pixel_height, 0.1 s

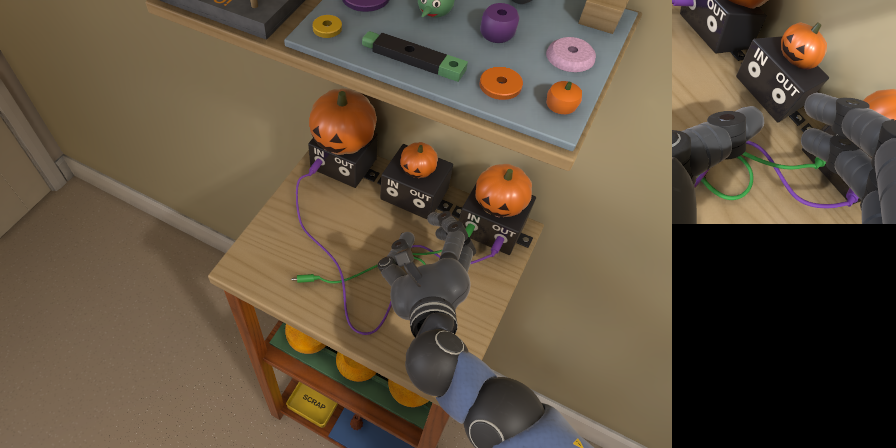R 117 767 508, 5 37 93, 89 -44 13, 30, tips 0 -27 177, 15 25 178, -15 25 178. Base. Camera 864, -2 82 57, 100 3 0

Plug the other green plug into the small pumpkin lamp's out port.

R414238098500481501501t500500500i500500500m500500500 B500500500
